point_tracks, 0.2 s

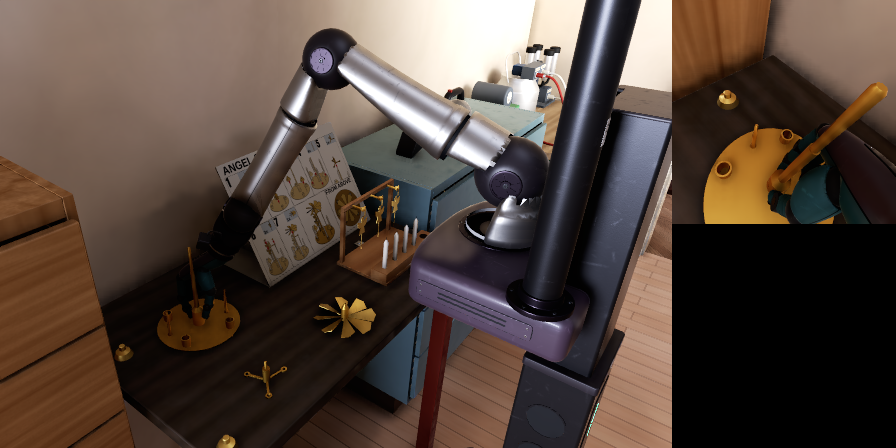R -288 184 1117, 4 99 15, -94 -1 34, 9, tips 15 30 124, 16 64 125, 7 45 63, -10 42 56, -22 42 51. Base. Camera 740, 2 -87 -49
0: (192.4, 254.8, 1.099)
1: (203.1, 311.5, 1.112)
2: (191.3, 310.6, 1.122)
3: (0.015, 0.030, 0.124)
4: (0.016, 0.064, 0.125)
5: (0.007, 0.045, 0.063)
6: (-0.010, 0.042, 0.056)
7: (-0.022, 0.042, 0.051)
base: (0.000, 0.000, 0.000)

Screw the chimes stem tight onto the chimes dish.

0: (192.8, 254.7, 1.099)
1: (201.7, 311.3, 1.114)
2: (193.5, 310.6, 1.120)
3: (0.014, 0.030, 0.124)
4: (0.016, 0.063, 0.125)
